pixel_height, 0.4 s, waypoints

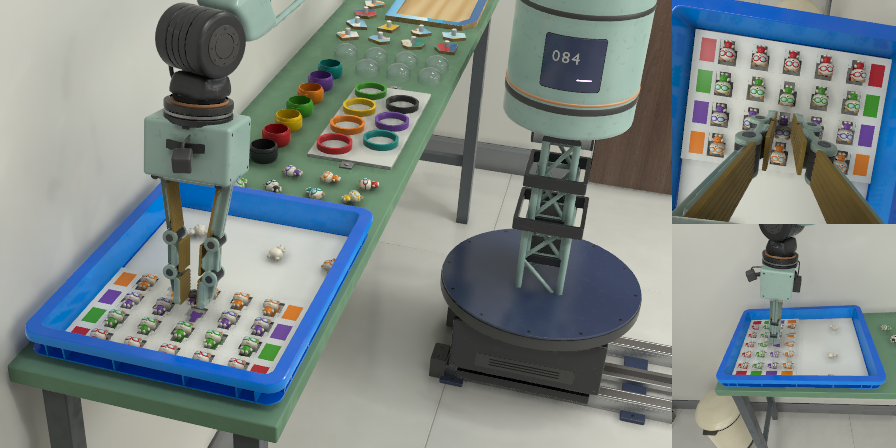R -172 786 1145, -5 98 -18, -96 1 28, 21. Camera 847, 1 51 86, 100 -3 0

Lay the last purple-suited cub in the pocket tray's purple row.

R191289056498501501497
